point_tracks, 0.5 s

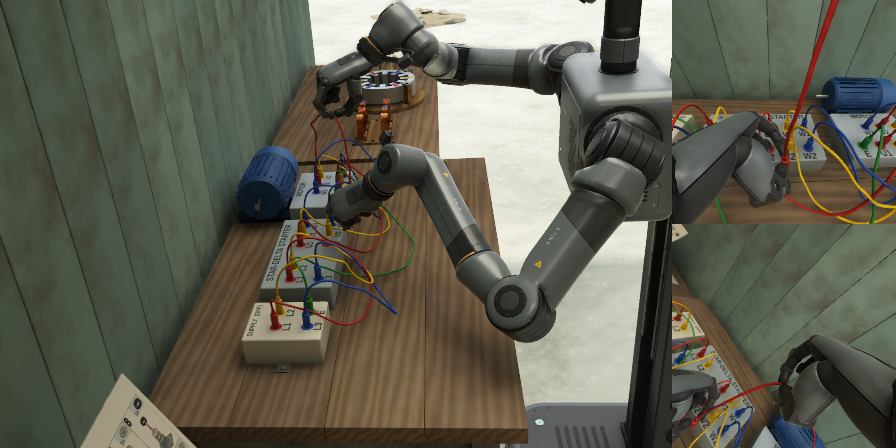R -8 -214 1486, -17 84 51, -96 -2 -28, 0, tips 18 37 108, 24 52 110, 6 45 63, -14 43 56. L 32 -17 1540, 11 41 90, 97 -25 0, 0, tips 14 -35 107, 25 -56 110, 6 -45 64, -14 -43 56. Base. Camera 814, -10 -88 -47
0: (341.2, 59.0, 1.425)
1: (335.7, 116.6, 1.489)
2: (326.1, 116.0, 1.483)
3: (0.018, 0.037, 0.108)
4: (0.024, 0.052, 0.110)
5: (0.006, 0.045, 0.063)
6: (-0.014, 0.043, 0.056)
10: (345.2, 188.5, 1.432)
11: (355.3, 213.6, 1.540)
12: (345.9, 216.0, 1.540)
13: (0.014, -0.035, 0.107)
14: (0.025, -0.056, 0.110)
15: (0.006, -0.045, 0.064)
16: (-0.014, -0.043, 0.056)
base: (0.000, 0.000, 0.000)

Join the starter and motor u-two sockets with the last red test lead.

0: (328.6, 66.5, 1.430)
1: (323.7, 123.5, 1.494)
2: (314.1, 122.9, 1.489)
3: (0.019, 0.047, 0.103)
4: (0.023, 0.042, 0.103)
6: (-0.013, 0.043, 0.056)
10: (325.2, 192.7, 1.422)
11: (332.7, 220.8, 1.529)
12: (323.3, 223.5, 1.527)
13: (0.021, -0.047, 0.102)
14: (0.024, -0.043, 0.101)
15: (0.006, -0.045, 0.062)
16: (-0.014, -0.044, 0.056)
